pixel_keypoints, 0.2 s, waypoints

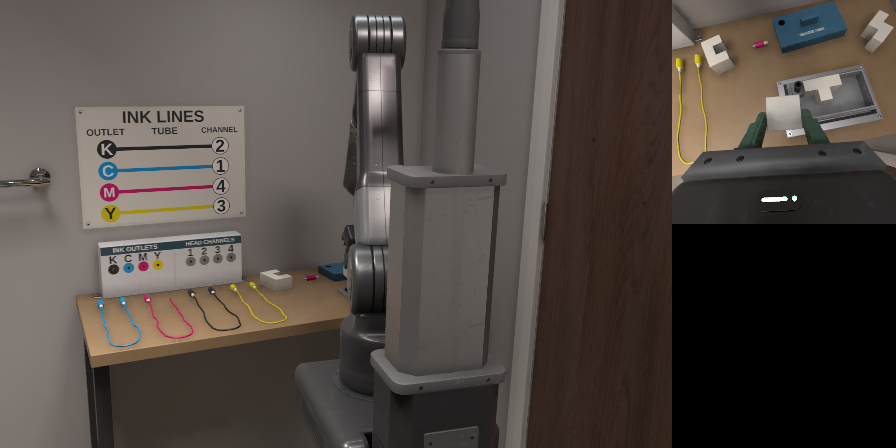R 55 94 1635, -20 64 74, 95 -5 31, 50. Base. Camera 569, 2 -97 -23

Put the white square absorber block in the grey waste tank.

R548506522523555518545552519 B500500500
